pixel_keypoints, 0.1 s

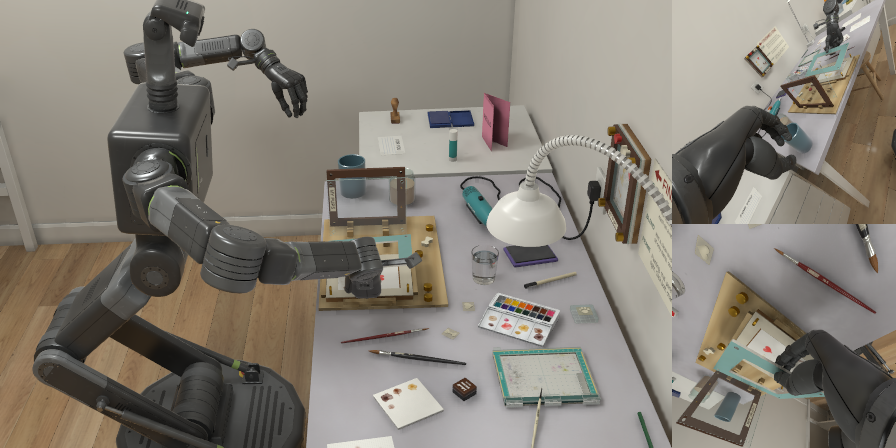R 77 92 1776, 3 -37 93, 5 93 37, 0, tips 16 40 124, 25 52 125, 7 54 125, -10 43 55, -22 42 51. L -117 -307 2214, 27 91 33, -68 -6 73, 22, tips 15 -28 124, 24 -65 125, 6 -65 125, -10 -41 66, -21 -39 60. Base. Camera 1117, -5 -85 -53

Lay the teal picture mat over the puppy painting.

R534597500533554500534567500t503533482i494484492m498485491r500499500l500500500 L444269500451333501463332499t500500500i500500500m500500500r500500500l499500500 B500500500
